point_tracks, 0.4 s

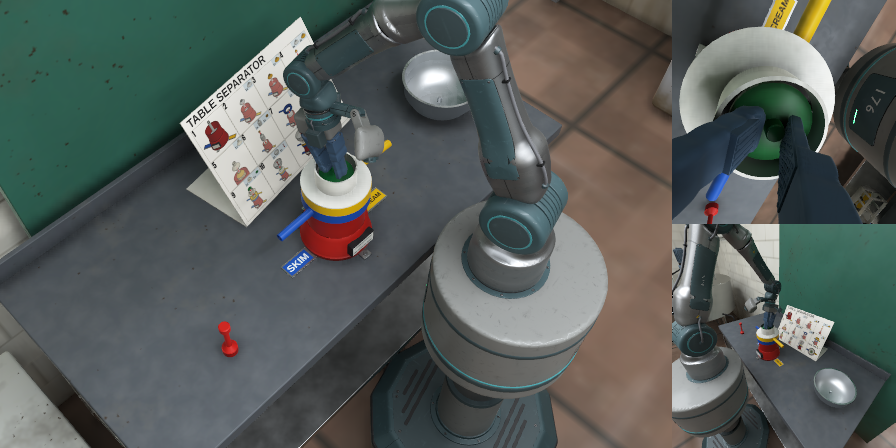R 6 -113 1544, 22 67 71, 81 28 -51, 18. Base. Camera 1442, 0 -57 -82
0: (324.6, 124.2, 1.459)
1: (330.4, 166.2, 1.554)
2: (345.3, 170.6, 1.534)
base: (0.000, 0.000, 0.000)

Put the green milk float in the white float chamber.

0: (324.3, 120.2, 1.451)
1: (328.0, 162.0, 1.549)
2: (347.3, 167.7, 1.523)
